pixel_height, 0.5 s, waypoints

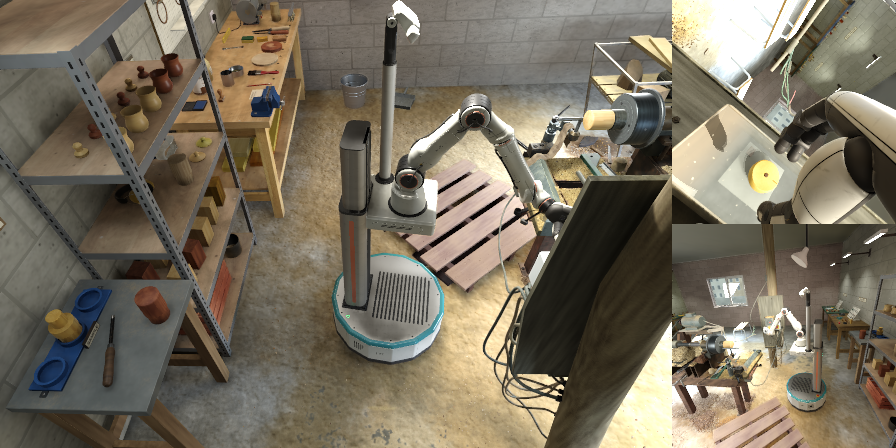R 782 1143 913, -15 1 -99, 98 15 -14, 66, tips 21 23 177, 34 110 178, 9 110 178, -14 57 94, -30 56 84. Base. Camera 1387, -4 72 69, 100 5 0

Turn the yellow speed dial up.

R587259244501489521499t500500500i500500500r500500500l501500499 B500500500
